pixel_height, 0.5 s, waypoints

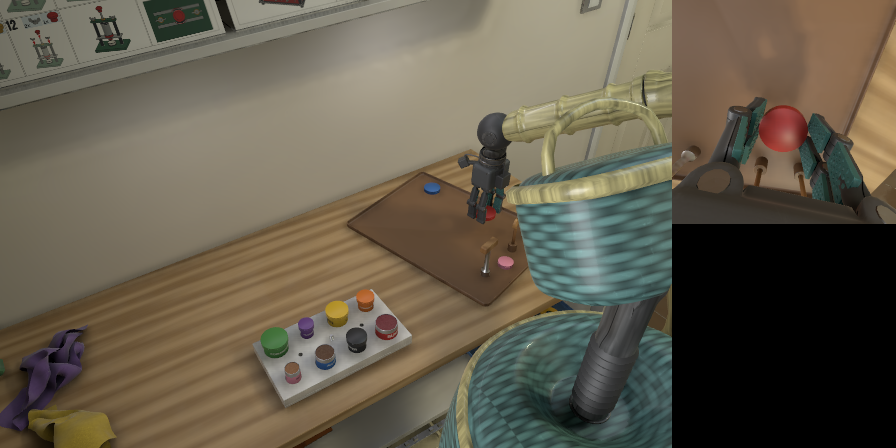R 330 876 1118, -1 100 1, 78 0 63, 52. Camera 949, -4 63 78, 100 7 0

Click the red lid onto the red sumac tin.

R448238106499507500490
